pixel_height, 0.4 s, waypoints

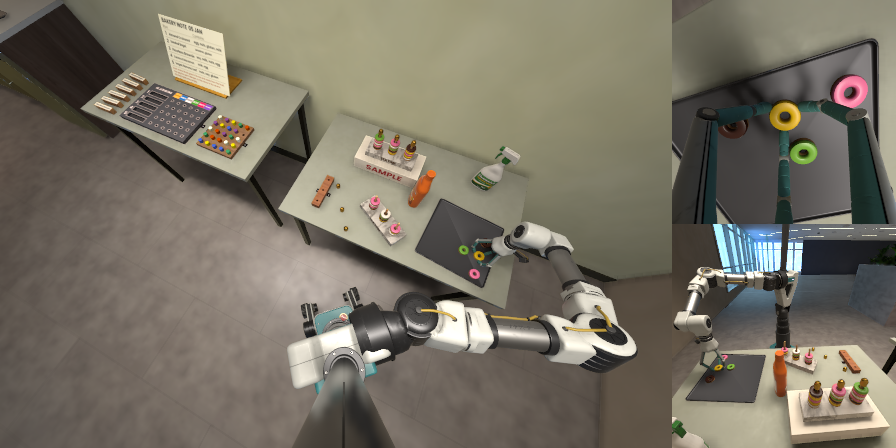R 659 1021 245, 0 100 0, -98 0 -21, 41, tips 0 -26 200, 24 14 200, -24 14 200. Base. Camera 1039, -1 93 37, 100 1 0

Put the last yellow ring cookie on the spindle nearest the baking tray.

R475249072501499500483t500508497i489493496m511493496 B500500500
